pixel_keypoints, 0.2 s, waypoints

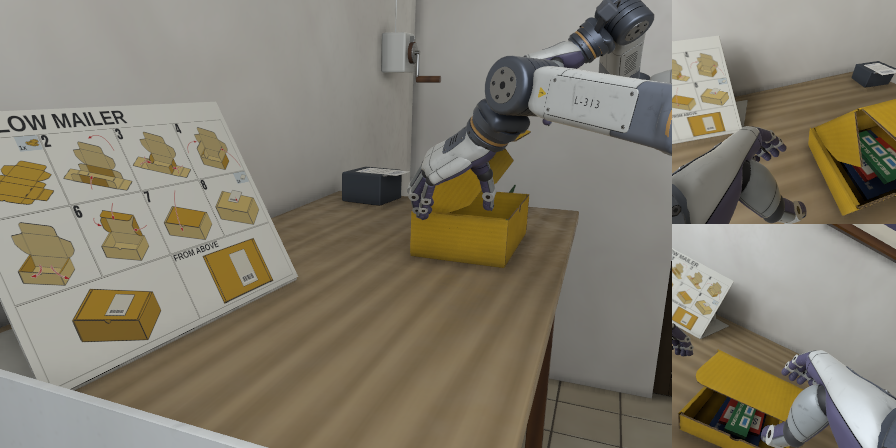R 332 -200 1049, -30 95 12, -86 -32 40, 75, tips 15 2 124, 21 92 125, 4 91 125, -12 92 121, -28 93 108. L 181 -33 884, 24 75 62, 93 2 -38, 74, tips 15 -2 124, 21 -91 125, 4 -91 125, -13 -92 122, -27 -92 108. Base. Camera 1079, 0 -97 -24

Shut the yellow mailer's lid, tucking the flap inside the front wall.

R675219451691332461638324462t500500500i500500500m500500500l500500500 L578390541620490529569476546t500500500i500499500r500500499l500499500 B500500500
